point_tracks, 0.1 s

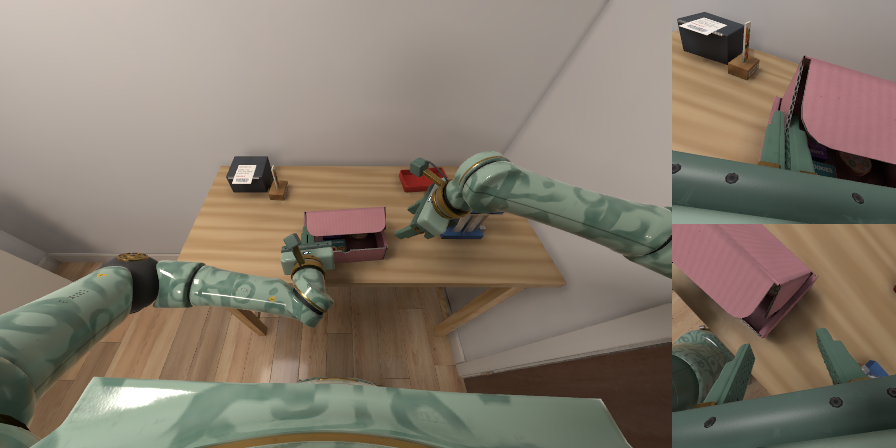R 166 -6 542, -30 27 91, 51 -76 39, 66. L -71 19 593, -10 -58 81, 99 -11 5, 2. Base. Head 2 53. Camera 1409, 0 -60 -80
0: (444.1, 202.4, 0.432)
1: (399.0, 235.0, 0.525)
2: (413.5, 206.9, 0.559)
10: (307.3, 264.7, 0.496)
11: (311.2, 230.1, 0.594)
12: (302.6, 231.1, 0.593)
base: (0.000, 0.000, 0.000)
head: (0.036, 0.925)

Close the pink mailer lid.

0: (436.1, 176.0, 0.433)
1: (402.6, 225.3, 0.511)
2: (407.7, 196.6, 0.557)
10: (307.2, 264.6, 0.497)
11: (310.8, 230.1, 0.594)
12: (302.9, 231.0, 0.593)
